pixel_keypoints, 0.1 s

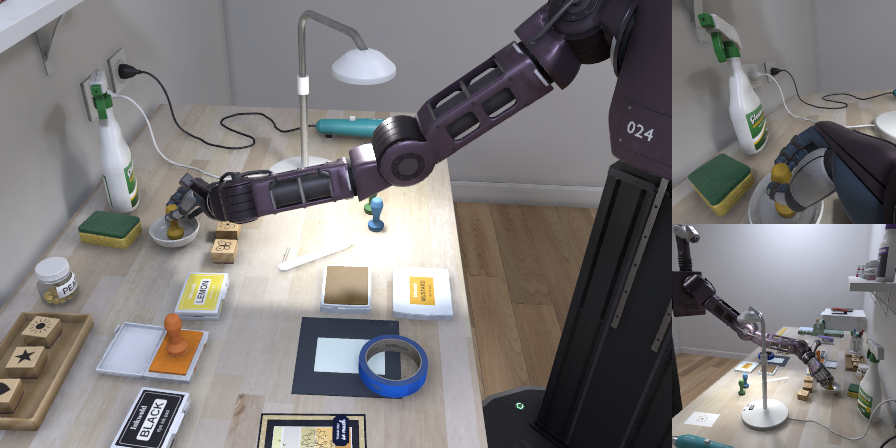R -295 -24 1106, -79 47 39, 0 -64 77, 18, tips 12 24 104, 18 54 105, 3 55 105, -11 49 102, -23 51 92. Camera 672, 0 -82 -57

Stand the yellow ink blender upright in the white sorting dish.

R384429500334491497339467503t498491502i501517500m500507500r500505501l500502500
